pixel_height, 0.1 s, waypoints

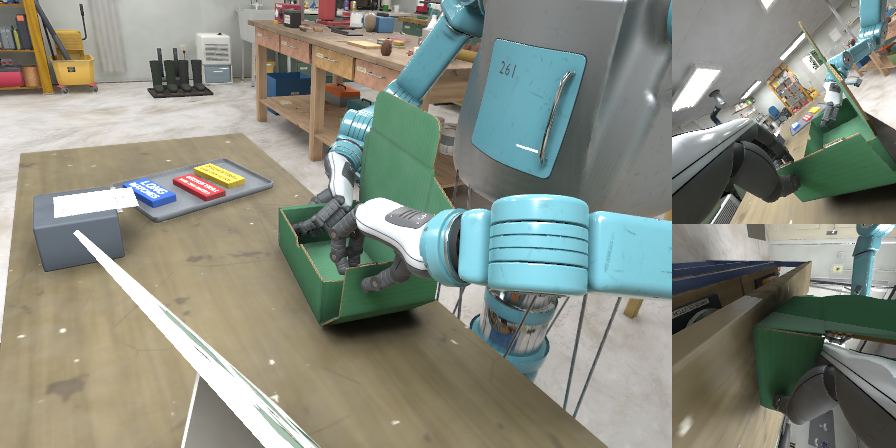R -37 371 698, -73 61 -30, 34 -7 -94, 3, tips 13 39 122, 22 57 124, 4 59 125. L 45 288 443, -28 89 36, 64 46 -61, 15, tips 15 -32 124, 21 -62 125, 4 -62 125. Base. Camera 404, 3 46 89, 100 -6 0

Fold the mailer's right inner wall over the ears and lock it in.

R300231022501500501497t506523490i498487494m501488494 L365277117499500498499t501499500i500500500m500500500 B500500500
